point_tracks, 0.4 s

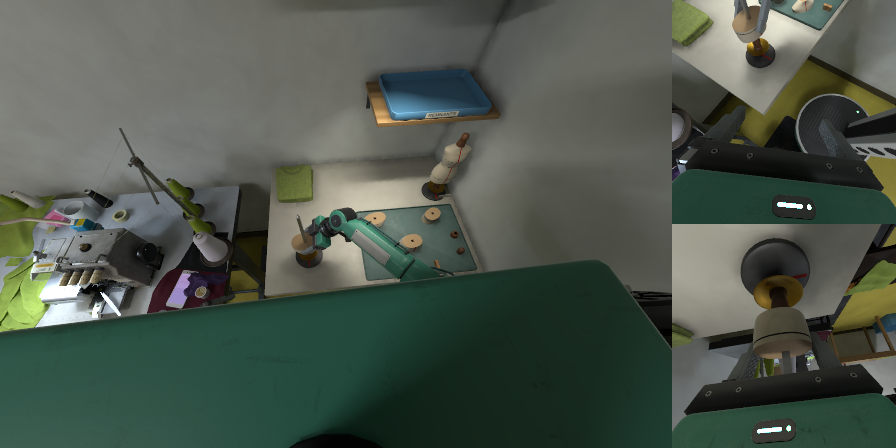R -118 70 868, -68 41 61, 8 87 -50, 72. L -285 270 666, 50 -3 87, 53 80 -27, 110. Base. Camera 916, -1 -50 -87
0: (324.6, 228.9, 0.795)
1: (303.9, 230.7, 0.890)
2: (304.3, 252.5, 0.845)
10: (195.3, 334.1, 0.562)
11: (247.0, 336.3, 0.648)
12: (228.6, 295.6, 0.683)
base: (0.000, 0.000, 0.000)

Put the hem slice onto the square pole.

0: (324.7, 228.6, 0.793)
1: (303.9, 227.9, 0.895)
2: (304.4, 255.2, 0.838)
10: (195.3, 334.0, 0.562)
11: (247.0, 336.2, 0.648)
12: (228.7, 295.6, 0.684)
